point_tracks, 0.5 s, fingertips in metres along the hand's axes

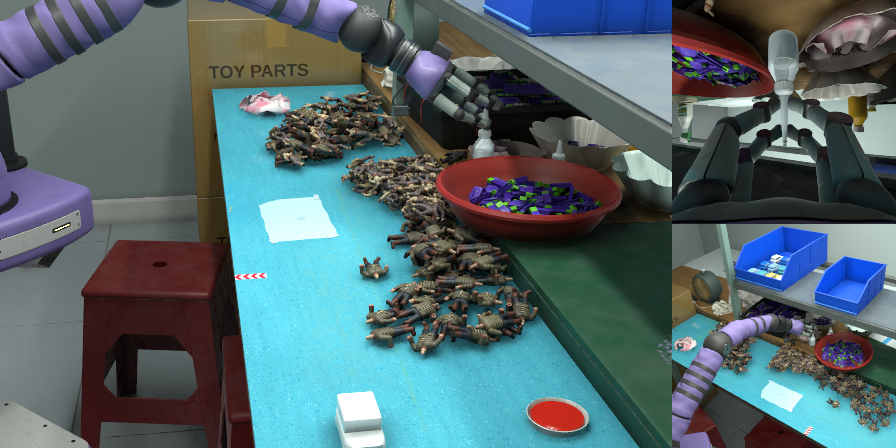R 251 -183 1504, 84 54 0, 24 -37 90, 5, tips 18 -10 147, 18 11 147, -18 6 146, -18 -6 146. Camera 520, 1 -93 -38
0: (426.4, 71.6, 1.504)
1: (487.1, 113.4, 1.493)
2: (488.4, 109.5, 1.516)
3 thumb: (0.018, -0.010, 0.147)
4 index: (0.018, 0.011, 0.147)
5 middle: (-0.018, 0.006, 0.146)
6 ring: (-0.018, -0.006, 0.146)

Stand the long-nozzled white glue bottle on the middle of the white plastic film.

0: (423.2, 62.4, 1.498)
1: (484.2, 104.0, 1.489)
2: (485.3, 100.9, 1.507)
3 thumb: (0.018, -0.005, 0.145)
4 index: (0.018, 0.002, 0.144)
5 middle: (-0.018, 0.002, 0.144)
6 ring: (-0.018, -0.002, 0.144)
